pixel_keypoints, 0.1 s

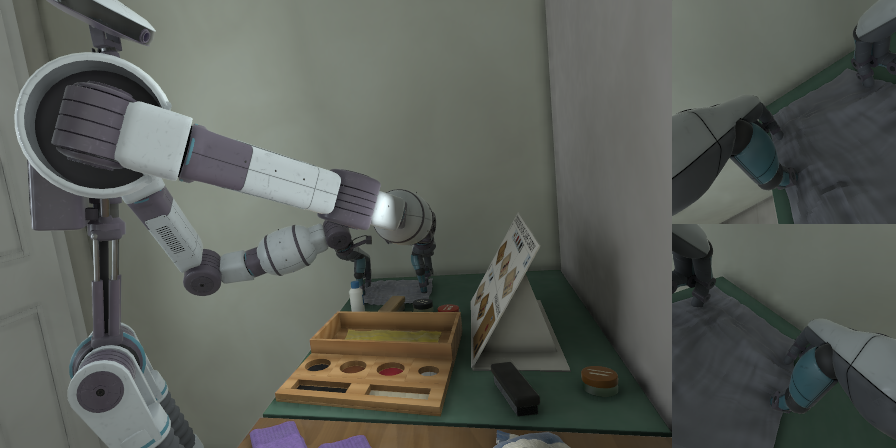R 292 198 1490, 15 98 15, 27 -18 94, 38, tips 21 18 154, 21 97 155, 9 54 92. L 99 217 1551, 18 97 13, -31 18 -93, 37, tips 22 -18 153, 22 -98 154, 9 -54 93. Base. Camera 475, -13 -98 -15

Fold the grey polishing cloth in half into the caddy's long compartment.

R583536500586593497588584503t500500500i500500500m500500500 L522543500526598497530589503t500500500i500500500m500500500 B500500500
